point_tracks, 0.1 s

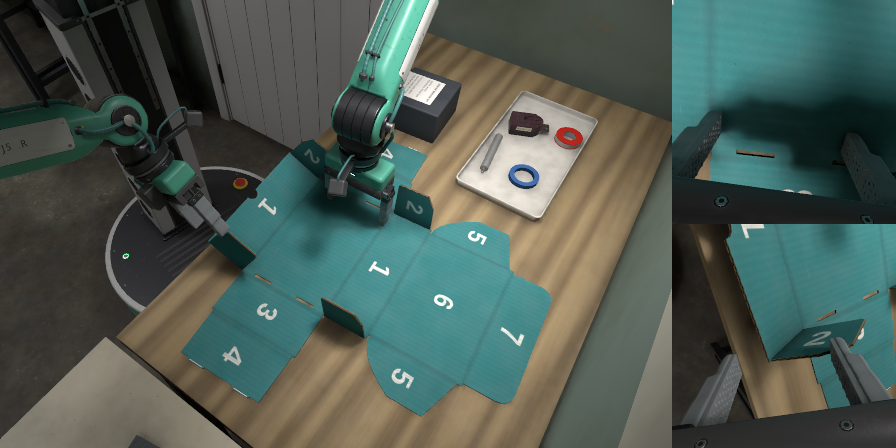R -209 -1 801, 46 67 58, 68 15 -72, 74. L 39 -34 902, 0 60 80, -83 -45 34, 100. Base. Camera 1502, -1 -59 -81
0: (156.4, 167.8, 0.731)
1: (192.4, 218.2, 0.834)
2: (221.0, 226.7, 0.767)
10: (358.8, 157.9, 0.806)
11: (329.5, 190.2, 0.923)
12: (384.8, 218.7, 0.882)
base: (0.000, 0.000, 0.000)

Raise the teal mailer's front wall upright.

0: (170.4, 175.2, 0.726)
1: (207.0, 225.8, 0.826)
2: (234.0, 233.7, 0.763)
10: (358.5, 160.2, 0.814)
11: (329.4, 191.6, 0.930)
12: (383.9, 220.6, 0.890)
